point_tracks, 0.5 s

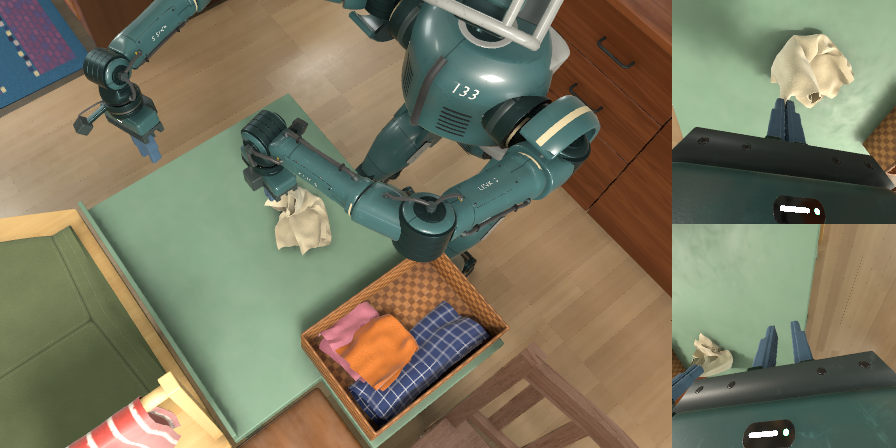R -365 -140 1273, 12 59 80, -78 -45 44, 20. L -123 -61 1249, -3 41 91, 61 73 -31, 2. Base. Camera 1212, 4 -42 -91
0: (126.0, 106.4, 1.178)
1: (155.5, 155.5, 1.264)
2: (142.2, 147.4, 1.282)
10: (267.1, 160.2, 1.139)
11: (274.1, 195.6, 1.245)
12: (267.6, 187.5, 1.252)
base: (0.000, 0.000, 0.000)

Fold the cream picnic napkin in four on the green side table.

0: (126.0, 106.3, 1.178)
1: (155.5, 155.5, 1.264)
2: (142.2, 147.4, 1.282)
10: (255.7, 154.7, 1.187)
11: (263.0, 189.0, 1.293)
12: (257.3, 181.8, 1.299)
